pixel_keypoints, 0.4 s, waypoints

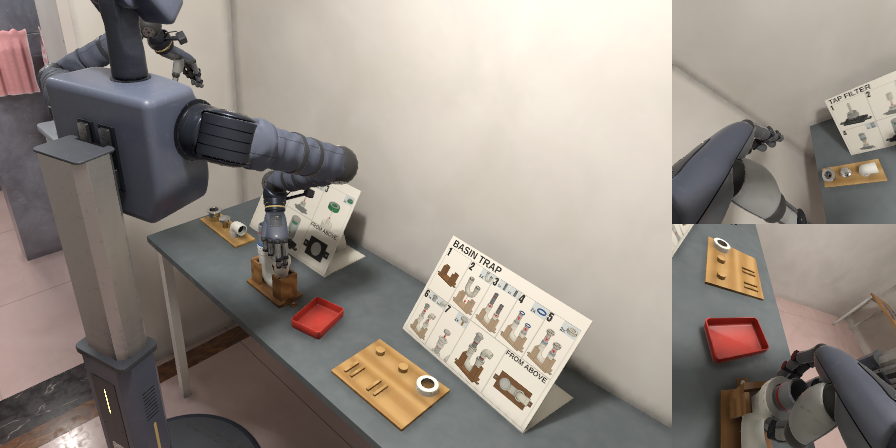R -159 101 1549, -3 87 50, 10 50 -86, 48, tips 15 15 124, 24 77 125, 6 78 125, -10 40 64, -21 39 58. L -453 -413 1607, -3 87 50, -48 42 -77, 96, tips 15 12 123, 21 -106 124, 4 -106 125, -13 -107 122, -28 -104 102. Base. Camera 1001, 3 -87 -50

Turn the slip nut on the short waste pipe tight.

R444497500452544492438555508t502516498i499491499m500490498r500500495l501501496 L346235500 B500500500
